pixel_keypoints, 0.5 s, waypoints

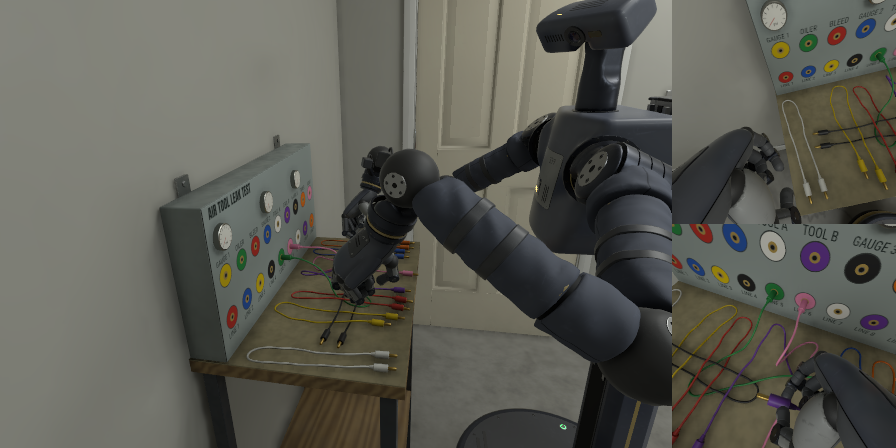R 73 43 1073, 27 94 -19, -90 32 30, 1, tips 17 35 106, 18 57 108, 6 45 62, -10 42 56, -22 42 51. L 58 105 653, 34 71 62, 94 -32 -15, 11, tips 17 -28 106, 18 -65 108, 7 -43 75, -10 -40 66, -22 -39 60. Base. Camera 1369, -5 -94 -35

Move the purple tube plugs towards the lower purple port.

R513455564514513547512515550t502512494i503488493m500500501r500502499l501499500 L511520500545591500525601501t500501500i500499500r500500501l500500500
